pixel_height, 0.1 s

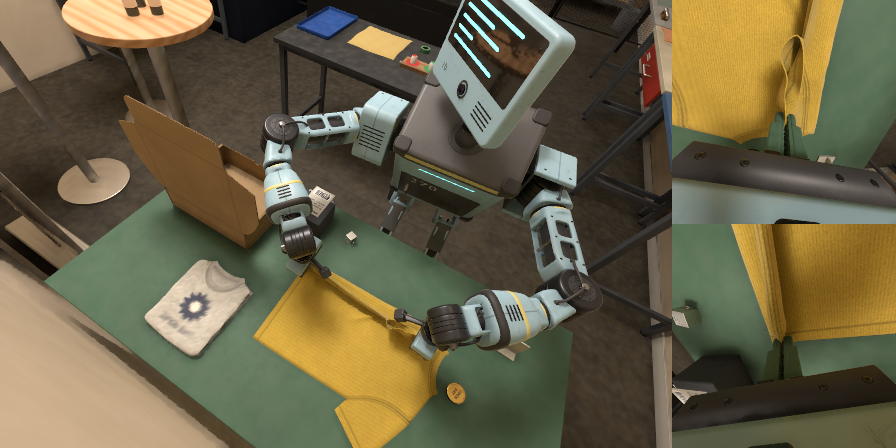R 3 856 459, 12 97 23, -49 26 -83, 3. L 305 814 234, 7 99 14, 58 -16 80, 3. Base. Camera 900, 8 81 58, 99 -10 0

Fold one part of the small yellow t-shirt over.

R306265041503500498497 L416344073502503499497 B500500500
